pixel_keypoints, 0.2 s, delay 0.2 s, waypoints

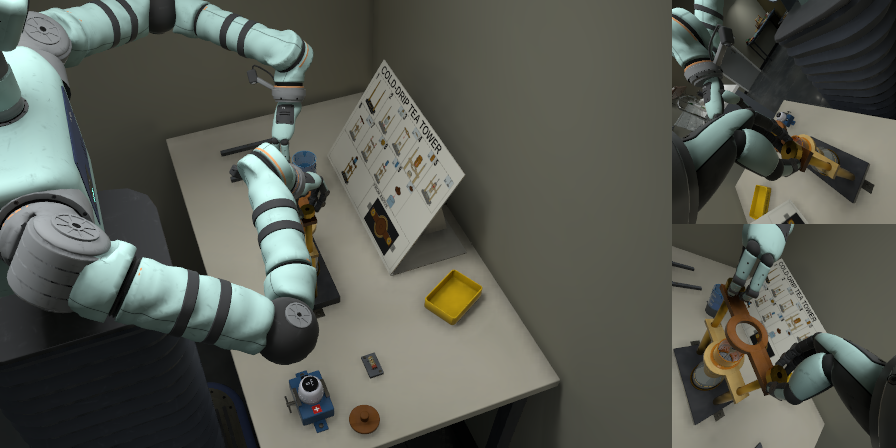R -54 -27 1307, 1 66 75, 69 -55 48, 20, tips 13 23 104, 18 57 105, 3 56 105. L -105 -134 1403, 1 66 75, 5 -75 66, 20, tips 11 -24 104, 18 -57 106, 3 -55 105. Base. Camera 2012, -1 -67 -75

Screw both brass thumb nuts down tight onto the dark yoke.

R468406500465479505477472496t501517495i499489497m501495499 L442329500449393496443404504t503484495i499515495m501506497 B500500499
